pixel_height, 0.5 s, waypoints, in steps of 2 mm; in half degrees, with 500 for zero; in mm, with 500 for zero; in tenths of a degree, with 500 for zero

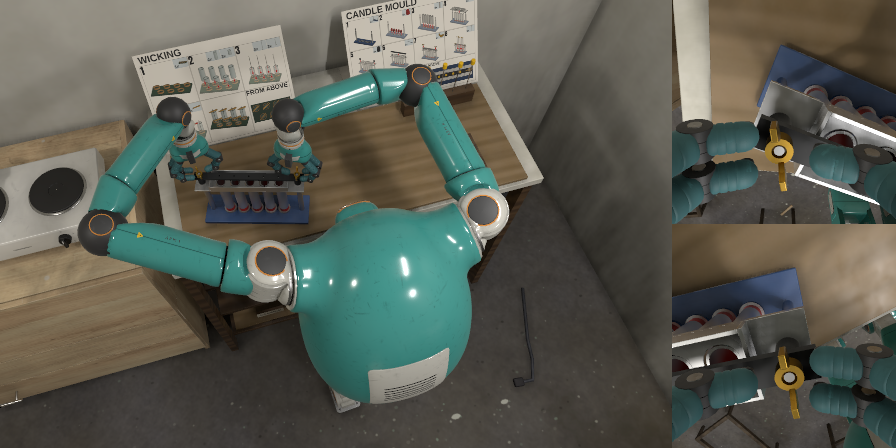R -122 1140 753, -1 100 0, 98 1 -20, 27, tips 0 -23 129, 12 21 130, -12 21 131. L -367 1136 759, 0 100 0, 95 0 32, 27, tips 0 22 130, 12 -21 131, -12 -21 131. Base. Camera 2193, -2 88 47, 100 2 0

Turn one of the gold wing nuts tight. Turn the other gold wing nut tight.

R295171536502389500499t500500500i500500500m500501500 L197168538500387500499t500500500i500500500m500500500 B500500500
